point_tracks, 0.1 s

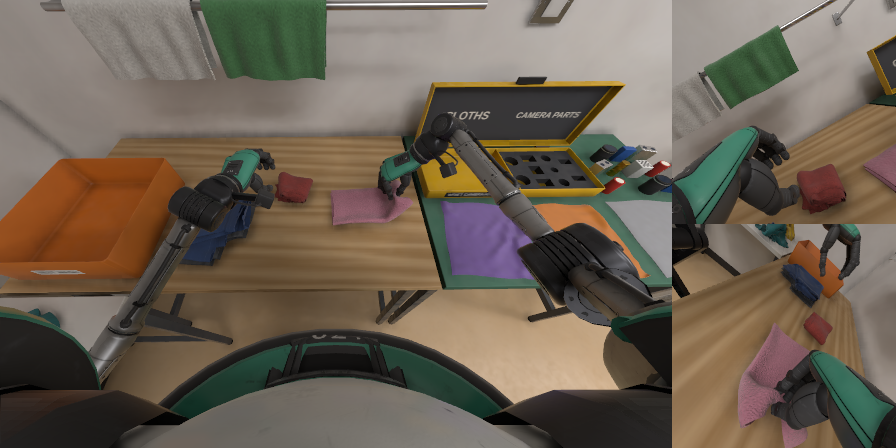R 162 -86 656, 9 54 83, -100 5 8, 4, tips 14 30 126, 23 48 125, 2 49 126, -12 47 121, -27 49 109. L -165 -117 552, 20 5 98, -1 100 -5, 37, tips 15 -21 124, 21 -73 125, 4 -73 125, -13 -73 122, -27 -75 110. Base. Head 0 54. Camera 570, 0 -54 -84
0: (395.8, 162.0, 0.556)
1: (394.5, 193.3, 0.655)
2: (386.1, 193.8, 0.657)
3: (0.014, 0.030, 0.126)
4: (0.023, 0.048, 0.125)
5: (0.002, 0.049, 0.126)
6: (-0.012, 0.047, 0.121)
7: (-0.027, 0.049, 0.109)
10: (237.7, 159.4, 0.435)
11: (267.8, 187.0, 0.551)
12: (268.4, 164.1, 0.554)
13: (0.015, -0.021, 0.124)
14: (0.021, -0.073, 0.125)
15: (0.004, -0.073, 0.125)
16: (-0.013, -0.073, 0.122)
17: (-0.027, -0.075, 0.110)
base: (0.000, 0.000, 0.000)
head: (-0.001, 0.948)

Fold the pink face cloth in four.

0: (385.5, 158.9, 0.547)
1: (387.9, 190.7, 0.645)
2: (380.9, 191.5, 0.648)
3: (0.018, 0.063, 0.113)
4: (0.019, 0.033, 0.118)
5: (0.004, 0.041, 0.122)
7: (-0.027, 0.050, 0.109)
10: (237.7, 159.5, 0.435)
11: (267.8, 187.0, 0.551)
12: (268.4, 164.2, 0.554)
15: (0.004, -0.072, 0.125)
